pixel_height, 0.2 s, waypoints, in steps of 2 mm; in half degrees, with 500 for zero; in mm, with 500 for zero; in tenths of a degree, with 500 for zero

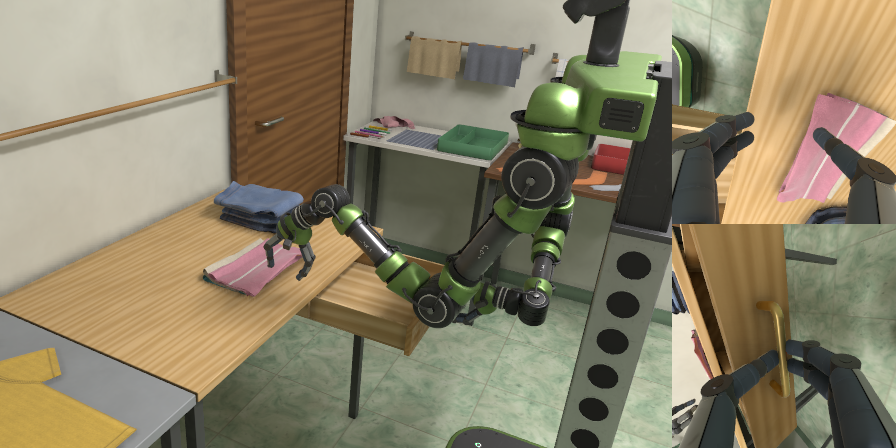R 362 903 1446, -70 62 36, 55 79 -28, 4, tips 0 -13 144, 12 9 144, -12 8 145. L -94 740 1362, -17 98 9, -95 -19 25, 64, tips 0 41 146, 12 -40 147, -12 -40 147. Base. Camera 1631, 2 41 91, 100 -5 0

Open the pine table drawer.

R452310364500500500496t500524487i500486493m500485493 L285266446500500500501t500501500i500500500m500500500 B500500500
